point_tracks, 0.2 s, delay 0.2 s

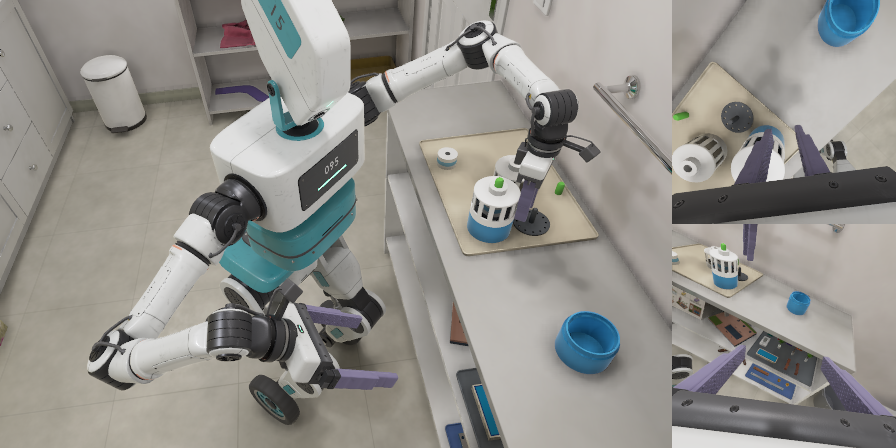R 58 212 851, 81 22 55, 37 53 -76, 128. L 416 -34 1104, 5 69 72, -53 63 -57, 37. Base. Camera 964, -5 -69 -72
0: (309.9, 341.6, 0.786)
1: (351.6, 318.6, 0.908)
2: (388.7, 381.2, 0.795)
10: (536.6, 165.4, 1.017)
11: (519.5, 215.5, 1.087)
12: (527.7, 199.6, 1.120)
base: (0.000, 0.000, 0.000)

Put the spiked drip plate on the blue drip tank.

0: (319.1, 345.5, 0.799)
1: (366.2, 313.0, 0.909)
2: (395.6, 386.1, 0.808)
10: (540.9, 162.5, 1.047)
11: (524.1, 211.7, 1.116)
12: (531.6, 196.2, 1.149)
